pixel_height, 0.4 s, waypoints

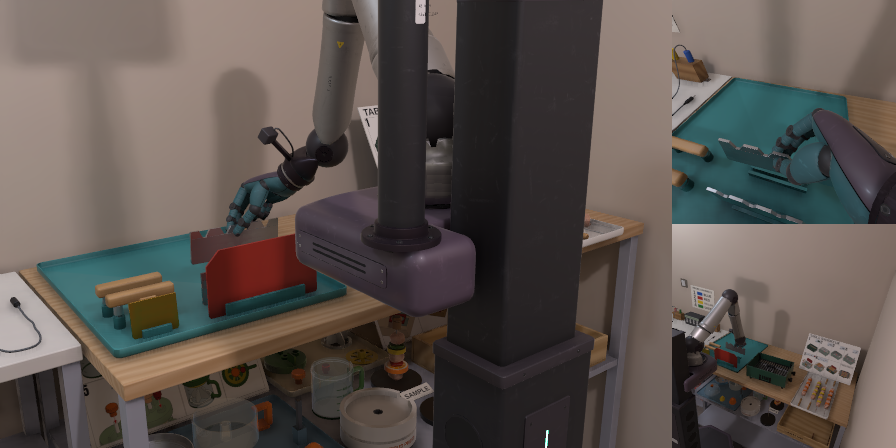R -193 403 1323, -49 82 -30, -55 -2 83, 0, tips 15 39 124, 24 53 126, 6 54 126, -10 40 58, -21 40 52. Base. Camera 520, 0 29 96, 100 1 0

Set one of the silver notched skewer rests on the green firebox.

R280188181498533500500t502513495i498494498m500494497r499501499l500502499 B500500500
